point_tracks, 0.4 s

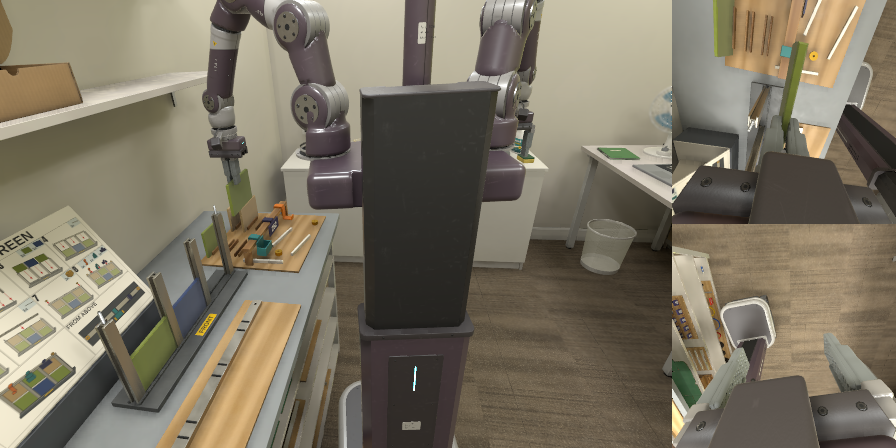R 519 -216 1103, 5 88 46, 100 -4 -3, 94. L -299 -130 1063, 5 88 48, 98 4 -18, 8. Base. Camera 683, -5 -88 -47
0: (513.1, 111.3, 1.047)
1: (487.2, 152.8, 1.104)
2: (525.1, 151.0, 1.101)
10: (225.0, 137.9, 1.006)
11: (237.4, 178.5, 1.060)
12: (228.4, 178.3, 1.066)
base: (0.000, 0.000, 0.000)

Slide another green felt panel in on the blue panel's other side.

0: (513.1, 111.3, 1.047)
1: (487.2, 152.8, 1.104)
2: (525.2, 151.0, 1.101)
10: (192.5, 126.9, 0.898)
11: (207.9, 172.9, 0.952)
12: (198.4, 172.8, 0.957)
